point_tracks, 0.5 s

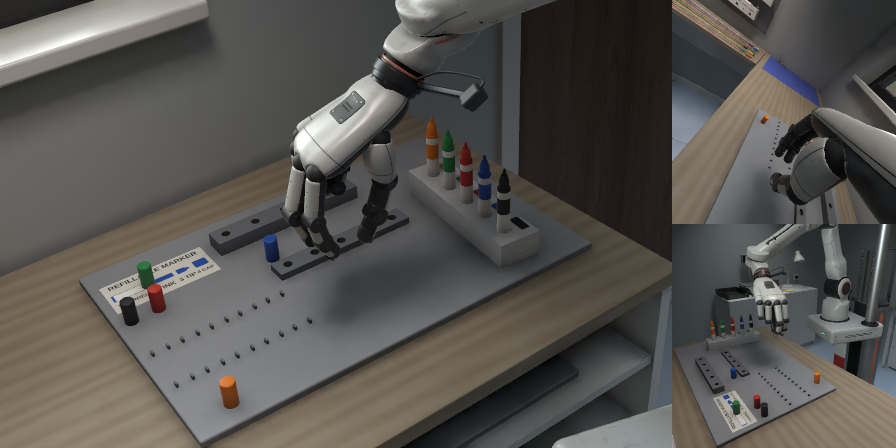R 14 13 1232, 4 83 56, -92 25 -30, 28, tips 21 42 176, 33 91 178, 9 91 178, -14 57 94, -30 55 84. Base. Camera 858, -9 -82 -56
0: (342.6, 149.5, 1.165)
1: (363.8, 229.0, 1.240)
2: (328.0, 238.8, 1.225)
3: (0.021, 0.042, 0.176)
4: (0.033, 0.091, 0.178)
5: (0.009, 0.091, 0.178)
6: (-0.014, 0.057, 0.094)
7: (-0.030, 0.055, 0.084)
base: (0.000, 0.000, 0.000)

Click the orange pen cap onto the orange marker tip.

0: (264.4, 211.8, 1.117)
1: (290.1, 291.6, 1.191)
2: (251.7, 302.2, 1.176)
5: (0.008, 0.091, 0.177)
